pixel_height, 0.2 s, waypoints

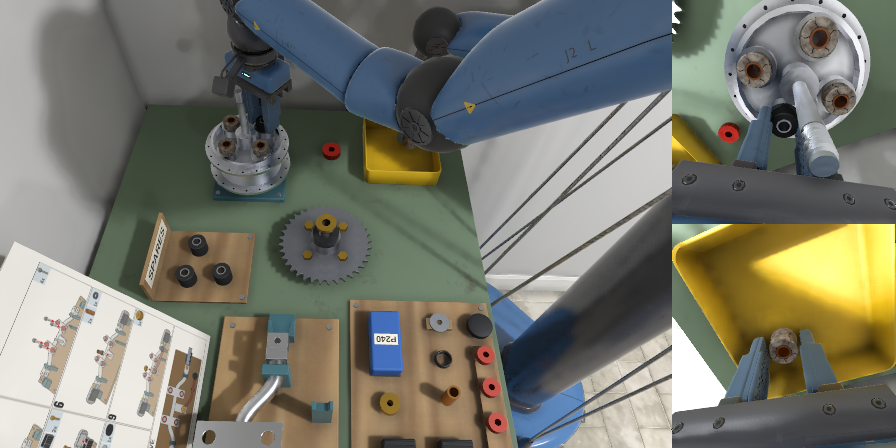R 174 645 653, 0 100 0, -99 0 16, 34. L -104 561 596, -1 100 0, -81 -1 59, 27. Base. Camera 676, 3 83 56, 100 -4 0

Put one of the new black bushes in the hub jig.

R412131039500499500500 L263119115499500499511 B500500500
